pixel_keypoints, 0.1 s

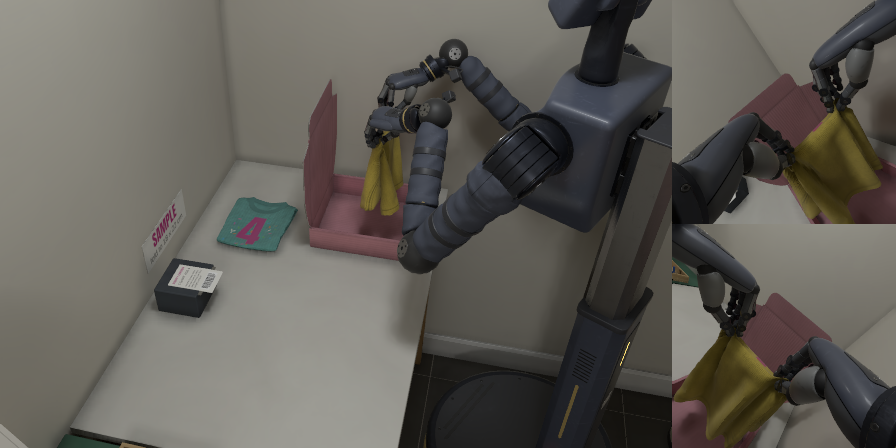R 142 -287 1840, -33 82 48, -93 -18 -33, 0, tips 14 39 124, 22 52 126, 3 55 126, -13 47 122, -28 49 109. L 110 -210 1747, -21 54 81, 75 62 -22, 0, tips 19 -41 124, 23 -54 127, 7 -50 125, -13 -47 122, -28 -49 109. Base. Camera 1264, 0 -77 -63

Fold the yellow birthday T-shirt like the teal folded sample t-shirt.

R570273500556337500549334500t507540477i496474487m502486492r500500500l500500500 L556324500t503462477i495528486m498510494r500500500l500500500 B500500500
